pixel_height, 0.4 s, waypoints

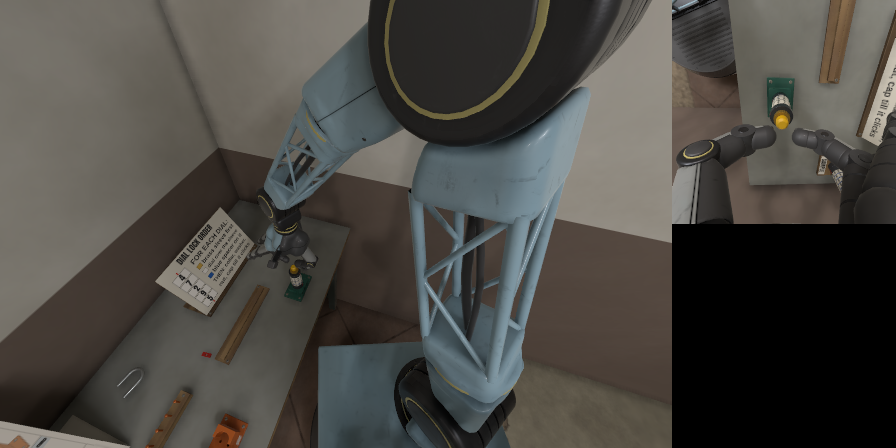R -133 661 402, -5 100 1, -94 -5 33, 18, tips 0 -21 158, 30 125 157, 0 20 160, -30 124 157. Base. Camera 819, 0 76 64, 100 0 0

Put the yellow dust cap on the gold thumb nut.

R294250253500500500523t500488501i500500501m500511500r500500500 B500500500
